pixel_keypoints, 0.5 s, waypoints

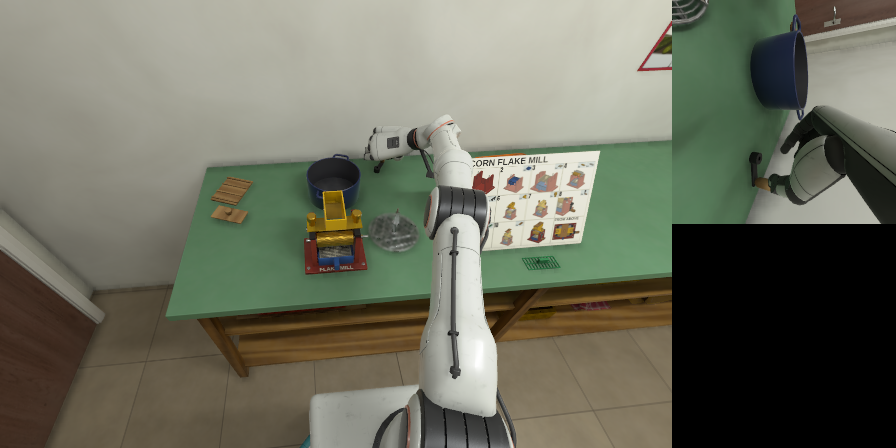R 158 -245 1151, -4 -6 100, -100 5 -4, 26, tips 22 34 176, 22 99 178, 9 62 106, -14 57 94, -30 55 84. Base. Head -5 48. Camera 767, 0 -67 -74

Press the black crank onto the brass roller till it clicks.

R547403525545409522536410523t500500500i500500500m500500500r500500500l500500500 B500500500
